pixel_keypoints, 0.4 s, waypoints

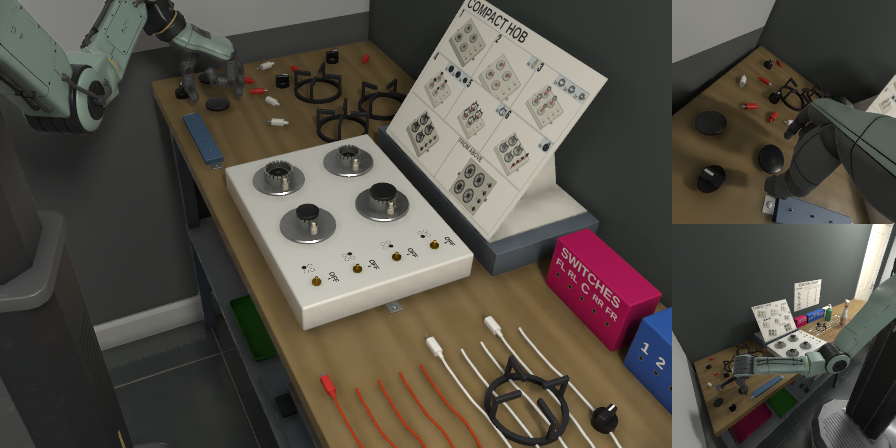R -251 -279 1423, 1 77 64, 97 -18 19, 49, tips 19 9 148, 19 103 150, 8 53 89, -13 48 80. Base. Camera 1559, 1 -77 -64

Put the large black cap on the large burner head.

R373221501362304501398297502t500500500i500500500m500500500r500500499 B500500500
